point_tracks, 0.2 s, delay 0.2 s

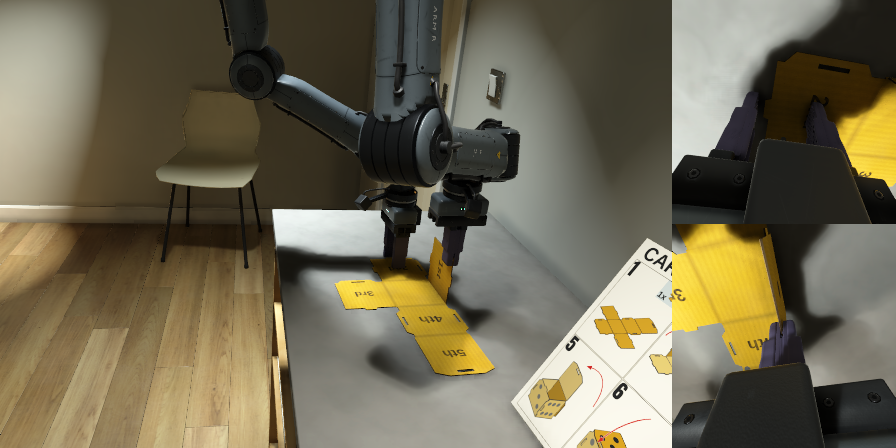R 215 63 1075, -7 92 38, 98 -2 22, 1. L 127 71 1247, -6 93 35, 21 36 -91, 50. Base. Camera 551, 7 -92 -39
0: (459.2, 196.4, 1.029)
1: (444.3, 256.4, 1.073)
2: (454.6, 256.1, 1.077)
10: (398.7, 203.7, 1.205)
11: (398.1, 262.4, 1.215)
12: (388.4, 249.3, 1.279)
base: (0.000, 0.000, 0.000)

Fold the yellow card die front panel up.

0: (458.5, 198.5, 1.030)
1: (443.9, 258.3, 1.074)
2: (453.8, 258.0, 1.078)
10: (398.8, 205.6, 1.197)
11: (398.3, 264.8, 1.207)
12: (388.6, 251.6, 1.271)
